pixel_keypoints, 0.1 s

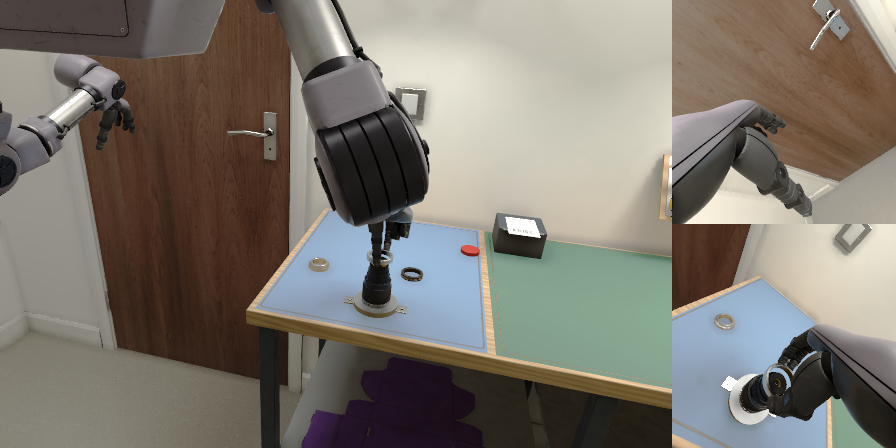R 87 58 925, -4 91 41, 25 -38 89, 47, tips 14 16 124, 23 77 125, 5 78 125, -12 43 56, -28 40 51. L -564 -225 1175, -29 75 59, -23 54 -81, 96, tips 15 12 123, 26 -105 124, 5 -106 125, -16 -106 122, -40 -102 103. Base. Camera 544, 5 -91 -40

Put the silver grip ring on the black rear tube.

R546468506539559513544542499t501510499i500494499m500494499r500500500l500500500 L280303500
